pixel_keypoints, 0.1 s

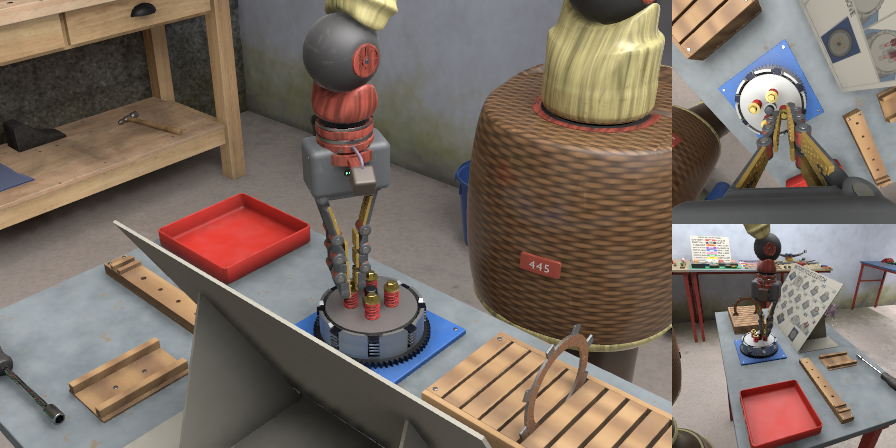R 17 62 967, 4 87 49, -96 16 -21, 9. Camera 620, -3 -87 -49

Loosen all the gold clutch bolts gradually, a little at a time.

R510447502521576501505580503
